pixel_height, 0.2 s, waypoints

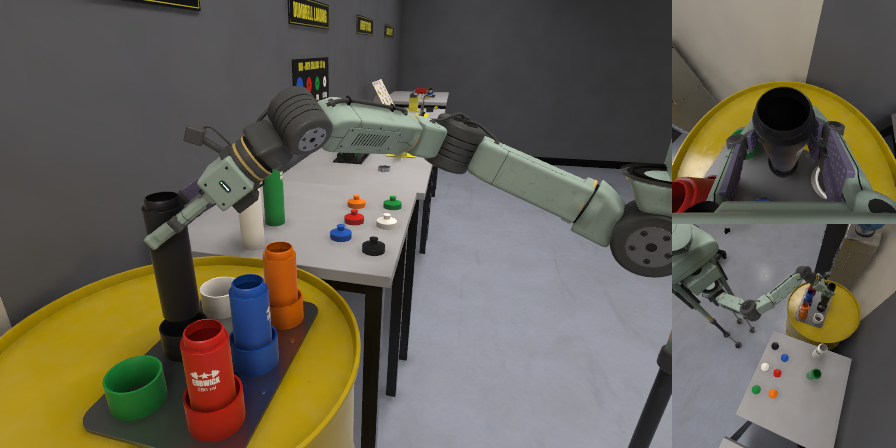R -245 236 550, -80 59 -9, -11 0 99, 54. Base. Camera 452, 0 39 92, 100 0 0

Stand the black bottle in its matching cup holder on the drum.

R165230211500500500486 B500500500
